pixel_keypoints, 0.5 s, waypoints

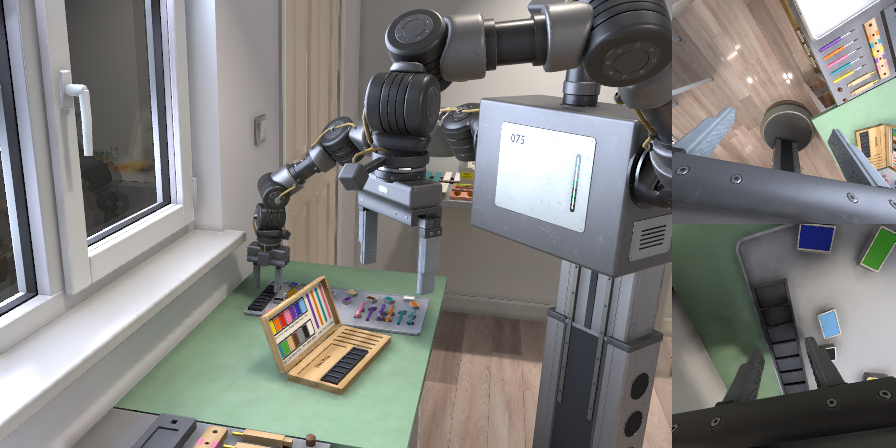R -195 175 1879, -8 95 30, 97 14 -21, 49. L 76 56 848, -2 96 29, -53 -25 81, 110. Base. Camera 756, 2 -96 -29

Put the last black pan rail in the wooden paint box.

R431540503418597502441603503 L562428500 B500500500
